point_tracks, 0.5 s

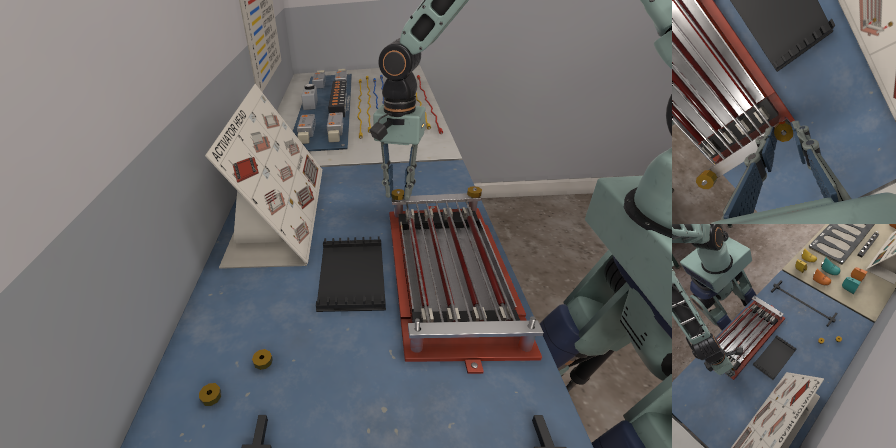R 142 -81 931, 8 82 57, -93 -15 34, 29. Base. Camera 564, -8 -81 -57
0: (398.2, 137.6, 0.862)
1: (408.3, 188.5, 0.922)
2: (387.2, 185.9, 0.939)
base: (0.000, 0.000, 0.000)

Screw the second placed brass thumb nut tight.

0: (397.7, 138.0, 0.861)
1: (399.0, 192.0, 0.913)
2: (395.2, 183.2, 0.946)
